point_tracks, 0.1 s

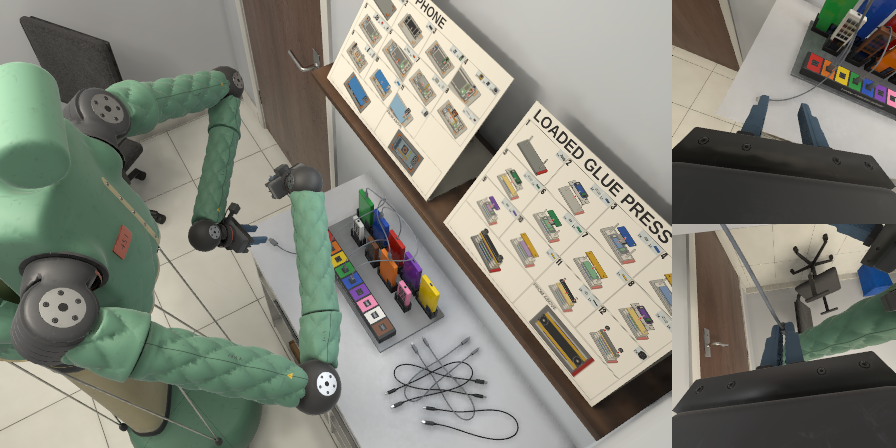R -173 -125 1634, -46 -10 88, -77 55 -34, 6. L -235 31 1730, 59 0 81, 64 62 -46, 42. Base. Camera 1625, -3 -54 -84
0: (290.7, 180.6, 1.529)
1: (277.7, 176.5, 1.639)
2: (270.4, 181.3, 1.630)
10: (227.6, 234.0, 1.633)
11: (263.0, 239.8, 1.716)
12: (251.3, 226.9, 1.744)
base: (0.000, 0.000, 0.000)

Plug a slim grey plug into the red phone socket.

0: (284.9, 161.5, 1.476)
1: (271.0, 160.0, 1.586)
2: (265.2, 163.9, 1.579)
10: (234.2, 227.2, 1.638)
11: (267.9, 231.9, 1.726)
12: (255.1, 219.4, 1.751)
